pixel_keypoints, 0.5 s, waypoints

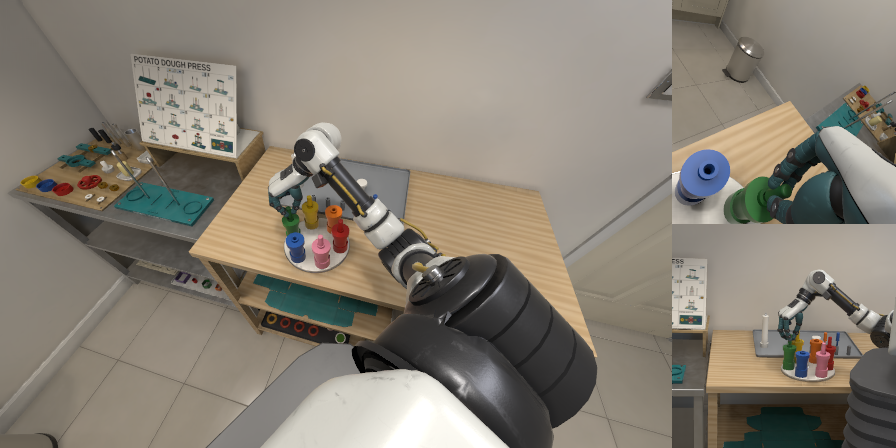R -131 -38 696, 0 64 77, -99 12 -10, 6, tips 15 34 124, 24 53 125, 6 57 125, -10 42 56, -22 41 51. Base. Head -44 50. Camera 648, 1 -64 -77

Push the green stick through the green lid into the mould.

R445431508456480506449481508t500499500i500501500m500501500r500499500l500500500 B500500500
